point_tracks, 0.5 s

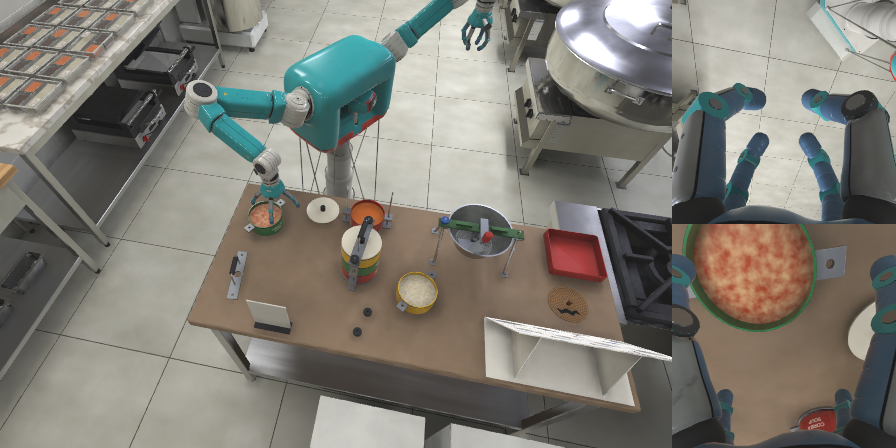R -218 -71 1375, 0 58 81, 100 6 -5, 126, tips 0 -81 118, 80 0 119, 0 81 119, -80 0 118. L 508 -667 1413, 0 59 81, -71 57 -41, 42, tips 0 28 123, 28 0 123, 0 -28 123, -28 0 123. Base. Camera 1201, 0 -59 -81
0: (270.1, 180.9, 1.278)
1: (254.8, 202.1, 1.379)
2: (294.8, 204.6, 1.372)
3: (0.000, -0.081, 0.118)
4: (0.080, 0.000, 0.119)
5: (0.000, 0.081, 0.119)
6: (-0.080, 0.000, 0.118)
10: (482.1, 9.7, 1.316)
11: (467.1, 46.5, 1.400)
12: (476.5, 40.2, 1.426)
13: (0.000, 0.028, 0.123)
14: (0.028, 0.000, 0.123)
15: (0.000, -0.028, 0.123)
16: (-0.028, 0.000, 0.123)
base: (0.000, 0.000, 0.000)

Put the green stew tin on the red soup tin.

0: (257.3, 182.6, 1.304)
1: (242.9, 205.2, 1.400)
2: (282.7, 203.6, 1.404)
3: (0.000, -0.082, 0.118)
4: (0.081, 0.000, 0.118)
5: (0.000, 0.081, 0.118)
6: (-0.081, 0.000, 0.118)
10: (482.1, 9.8, 1.316)
11: (467.1, 46.5, 1.400)
12: (476.5, 40.3, 1.426)
13: (0.000, 0.027, 0.123)
14: (0.027, 0.000, 0.123)
15: (0.000, -0.027, 0.123)
16: (-0.027, 0.000, 0.123)
